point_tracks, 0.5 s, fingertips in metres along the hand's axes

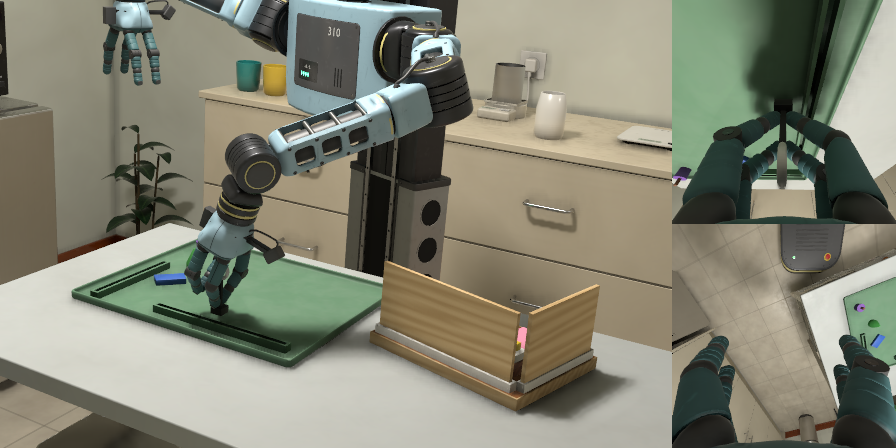R -391 -290 1745, -6 95 31, 63 28 -73, 112, tips 19 -66 131, 19 66 131, -19 66 131, -19 -66 131. L -190 101 1376, -33 84 42, -47 24 -85, 2, tips 19 8 131, 19 -10 131, -19 -6 130, -19 5 130. Base. Camera 577, 6 -95 -31
0: (129.6, 7.1, 1.708)
1: (114.6, 66.1, 1.793)
2: (146.5, 76.8, 1.697)
3 thumb: (0.019, -0.066, 0.131)
4 index: (0.019, 0.066, 0.131)
5 middle: (-0.019, 0.066, 0.131)
6 ring: (-0.019, -0.066, 0.131)
10: (231.6, 222.9, 1.326)
11: (204.6, 292.3, 1.367)
12: (213.4, 287.9, 1.386)
13 thumb: (0.019, 0.008, 0.131)
14 index: (0.019, -0.010, 0.131)
15 middle: (-0.019, -0.006, 0.130)
16 ring: (-0.019, 0.005, 0.130)
base: (0.000, 0.000, 0.000)

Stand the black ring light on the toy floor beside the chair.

0: (129.8, 7.0, 1.709)
1: (114.9, 66.0, 1.794)
2: (146.8, 76.6, 1.698)
10: (302.6, 176.2, 1.301)
11: (273.5, 247.5, 1.346)
12: (281.4, 244.0, 1.362)
13 thumb: (0.019, -0.003, 0.127)
14 index: (0.019, 0.007, 0.125)
15 middle: (-0.019, 0.006, 0.124)
16 ring: (-0.019, -0.007, 0.124)
